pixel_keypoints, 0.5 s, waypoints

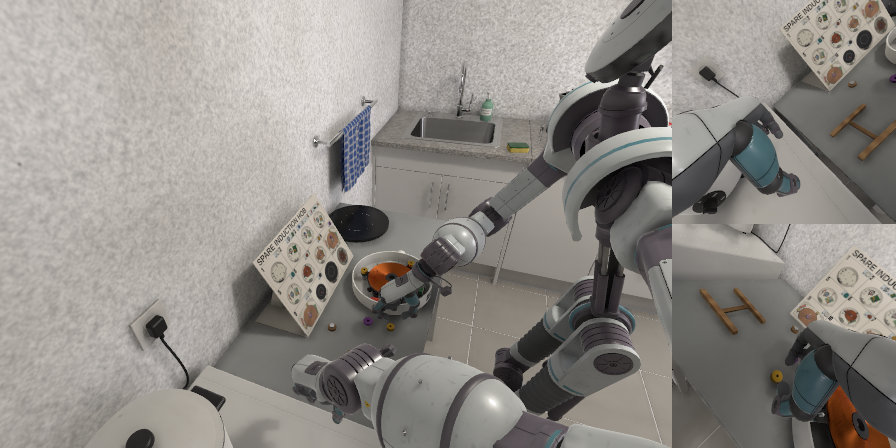R 182 288 1122, 4 83 55, -100 2 4, 19, tips 24 31 133, 25 86 135, 9 54 93. L -35 378 778, 4 83 56, 77 33 -54, 50, tips 21 -10 153, 21 -106 155, 8 -54 93. Base. Camera 1702, -4 -83 -56

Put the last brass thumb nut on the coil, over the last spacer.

R555612522557652521548652521t499501500i500499500m500500500 L478712501493776502472749499t500500500i500500500m500500499 B499500500
